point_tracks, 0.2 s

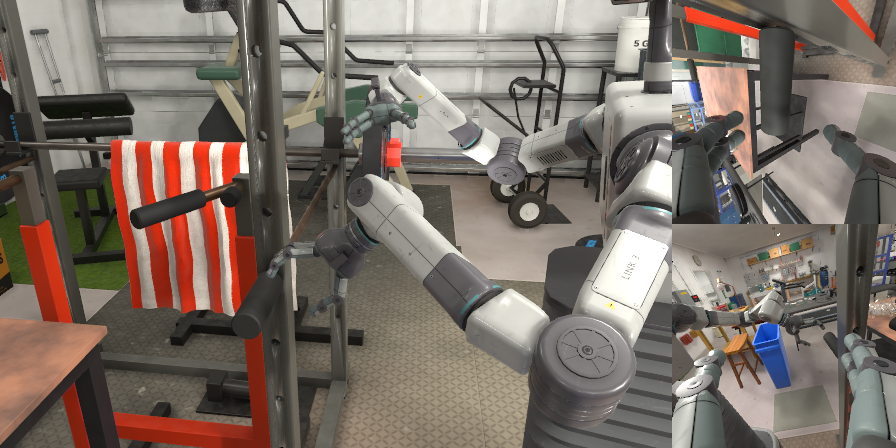R 94 -209 1226, -16 51 -84, -96 12 25, 126, tips 0 -75 146, 12 74 147, -12 74 147. L -72 116 986, -71 60 37, 69 71 17, 88, tips 0 53 146, 12 -52 146, -12 -52 146. Camera 1485, -2 -92 -38
0: (382.0, 110.2, 1.327)
1: (410.0, 123.1, 1.207)
2: (345.5, 133.9, 1.244)
3: (0.000, -0.075, 0.146)
4: (0.012, 0.074, 0.147)
5: (-0.012, 0.074, 0.147)
10: (343.1, 248.8, 0.942)
11: (315.8, 308.3, 0.995)
12: (273.7, 266.9, 0.977)
13: (0.000, 0.053, 0.146)
14: (0.012, -0.052, 0.146)
15: (-0.012, -0.052, 0.146)

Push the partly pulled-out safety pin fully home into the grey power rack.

done
